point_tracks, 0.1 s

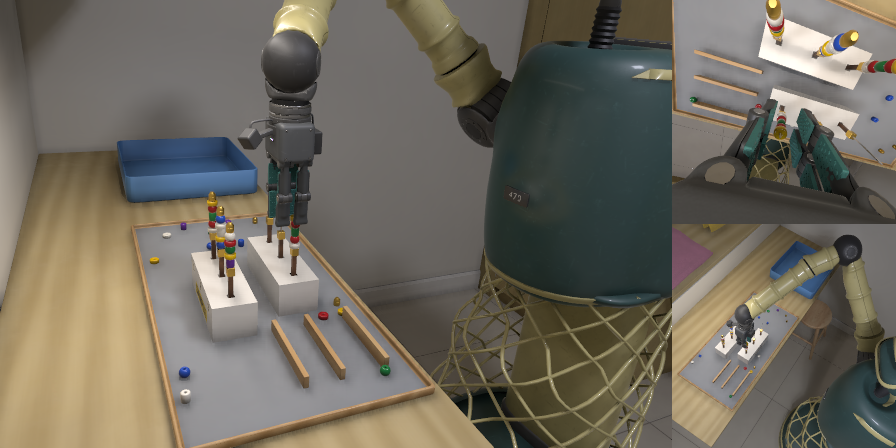R -79 -23 870, -6 92 38, -40 -37 84, 29. Camera 499, 6 -92 -38
0: (288.4, 135.8, 0.824)
1: (291.5, 214.4, 0.849)
2: (281.6, 203.8, 0.890)

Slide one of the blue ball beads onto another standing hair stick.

0: (288.4, 130.0, 0.822)
1: (291.9, 209.5, 0.845)
2: (280.9, 198.0, 0.890)
